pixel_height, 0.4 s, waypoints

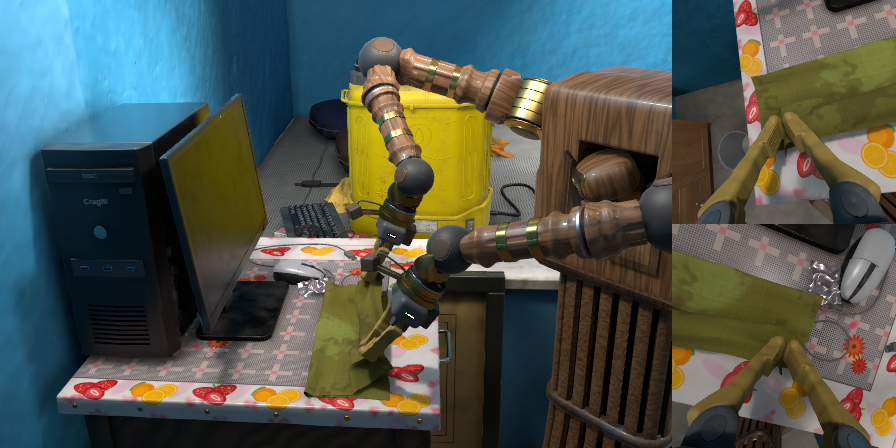R 40 586 1202, -41 91 2, 5 0 100, 1. L 29 584 929, -58 81 5, 8 0 100, 1. Camera 645, -2 37 93, 100 4 0

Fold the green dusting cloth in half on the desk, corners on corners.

R364255096500500500499 L363328097500500501499
